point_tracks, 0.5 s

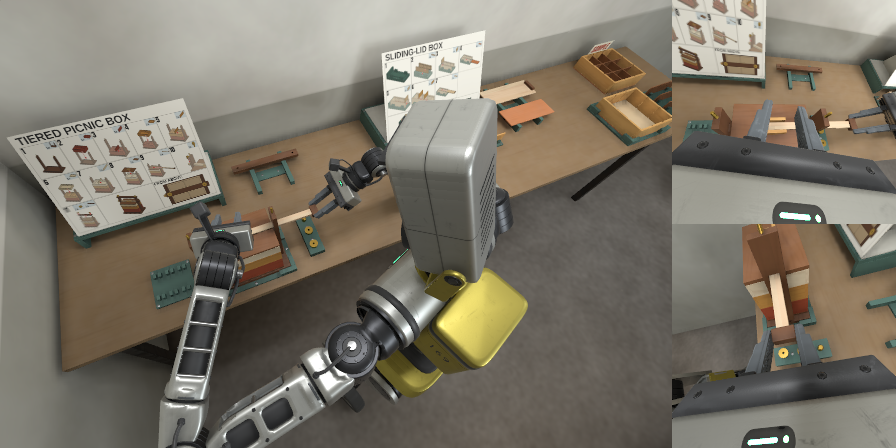R -55 -43 901, -76 55 35, -40 -81 43, 31. L -244 -11 730, -20 -43 88, 98 -15 15, 32. Base. Camera 958, 6 -49 -87
0: (348.5, 182.0, 0.859)
1: (318.8, 214.9, 0.890)
2: (312.1, 200.5, 0.912)
10: (221.3, 244.0, 0.624)
11: (239.0, 216.5, 0.734)
12: (215.2, 219.8, 0.726)
base: (0.000, 0.000, 0.000)

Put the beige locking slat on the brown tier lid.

0: (328.5, 188.8, 0.844)
1: (297.0, 217.3, 0.882)
2: (294.5, 211.4, 0.890)
10: (221.3, 244.1, 0.625)
11: (239.1, 216.5, 0.734)
12: (215.3, 219.9, 0.726)
